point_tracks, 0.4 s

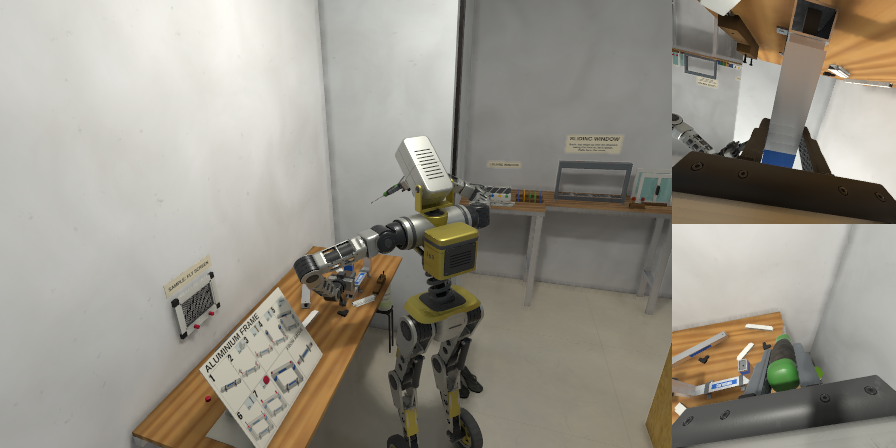R 286 -171 2038, -65 40 65, 44 -50 75, 28. L 60 228 1848, 38 -30 88, -93 -9 37, 39. Base. Camera 1061, -6 -92 -39
0: (409.4, 178.3, 1.961)
1: (389.6, 191.5, 2.020)
2: (392.8, 187.3, 2.056)
10: (338.5, 283.7, 1.742)
11: (342.2, 271.6, 1.858)
12: (354.1, 273.4, 1.837)
base: (0.000, 0.000, 0.000)

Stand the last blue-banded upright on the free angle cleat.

0: (409.5, 178.3, 1.961)
1: (390.6, 190.2, 2.031)
2: (391.9, 188.4, 2.046)
10: (338.7, 285.8, 1.746)
11: (343.3, 273.6, 1.860)
12: (353.1, 275.1, 1.842)
